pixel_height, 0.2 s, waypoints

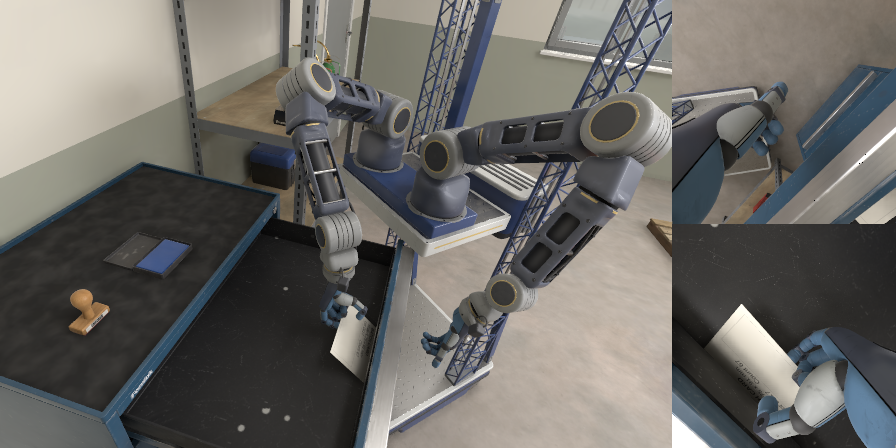R 97 628 517, 67 69 -27, -69 71 12, 28, tips 13 11 91, 13 67 91, 5 37 63, -9 34 55. L 246 638 508, -89 38 25, -36 -93 10, 0, tips 54 -80 67, 19 -68 88, 4 -70 93, -11 -66 89. Camera 703, 6 58 81, 99 -10 0

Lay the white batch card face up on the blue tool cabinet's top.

R349323073500500500483t501512500i501488501m500500499r500500500 L418334065501500501500t500500500i500500500m500500500r500500500
